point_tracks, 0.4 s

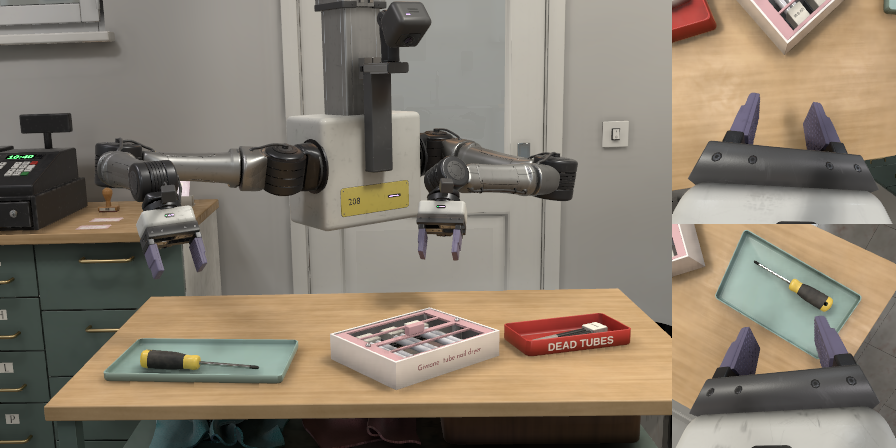R -277 73 1402, 34 88 -33, -84 13 -52, 69. L 206 54 1596, -15 88 -46, -96 -2 28, 56. Base. Camera 496, -3 -98 -19
0: (160.0, 205.0, 1.442)
1: (201.7, 260.5, 1.425)
2: (153.9, 268.5, 1.379)
10: (443.2, 198.3, 1.650)
11: (419.1, 249.2, 1.606)
12: (456.7, 250.4, 1.585)
base: (0.000, 0.000, 0.000)

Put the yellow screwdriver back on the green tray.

done
